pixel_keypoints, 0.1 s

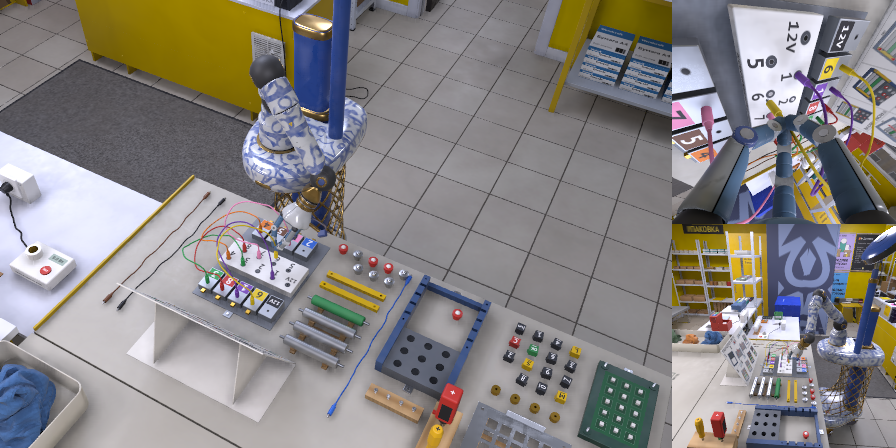R -170 62 1917, -53 76 38, -65 -8 -76, 0, tips 0 -4 148, 7 4 148, -7 4 148. Base. Camera 2382, 4 -69 -72

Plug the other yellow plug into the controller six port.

R460487502443534504436532500t500514492i482489488m518489488 B500500500
